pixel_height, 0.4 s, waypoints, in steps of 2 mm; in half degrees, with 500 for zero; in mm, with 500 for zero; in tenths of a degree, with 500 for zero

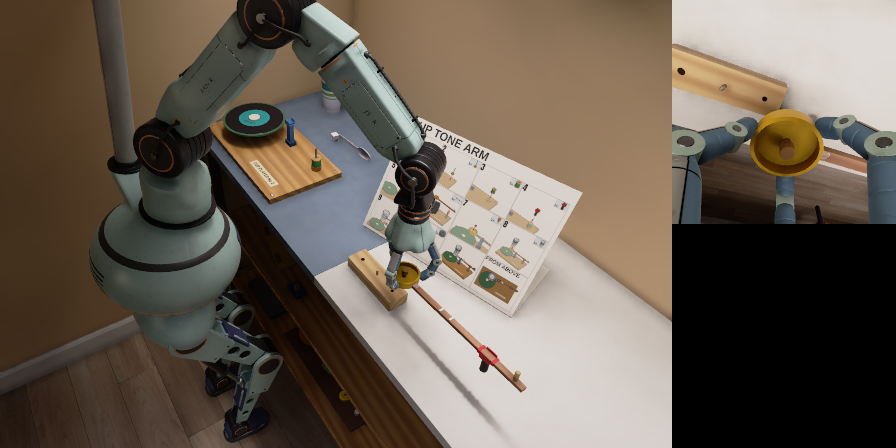R 158 776 685, -1 100 -5, 40 -5 -91, 57, tips 0 -34 146, 32 21 146, -31 20 146. Base. Camera 1716, 2 69 73, 100 -3 0

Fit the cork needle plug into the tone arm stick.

R403271470500500500485t500515496i466487484m533488486 B506500500
